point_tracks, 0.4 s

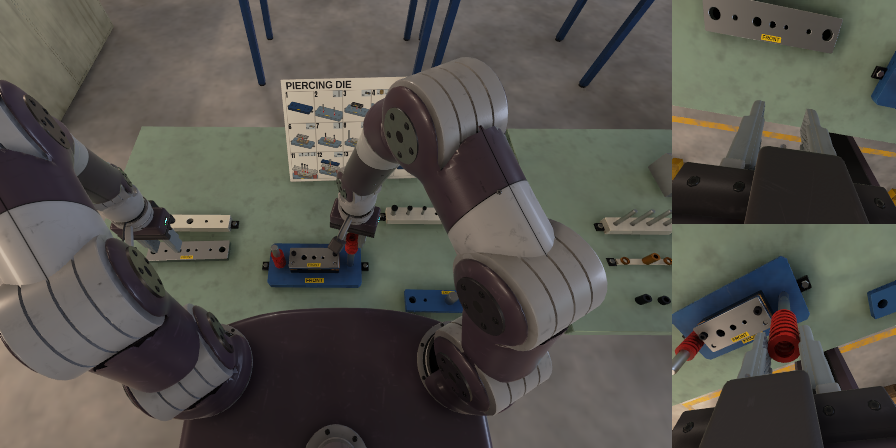R 38 34 767, -1 48 88, 96 23 -12, 31. L -381 47 742, 0 49 87, 100 -1 1, 39. Base. Head -1 61. Camera 1727, 0 -48 -88
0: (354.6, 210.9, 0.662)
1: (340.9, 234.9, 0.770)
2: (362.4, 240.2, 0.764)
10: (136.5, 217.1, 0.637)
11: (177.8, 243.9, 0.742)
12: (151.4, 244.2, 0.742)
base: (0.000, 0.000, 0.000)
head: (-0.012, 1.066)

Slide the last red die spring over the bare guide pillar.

0: (353.8, 219.1, 0.690)
1: (346.8, 242.6, 0.797)
2: (355.3, 244.7, 0.794)
10: (136.6, 217.0, 0.637)
11: (177.9, 243.9, 0.742)
12: (151.4, 244.1, 0.742)
head: (-0.013, 1.066)
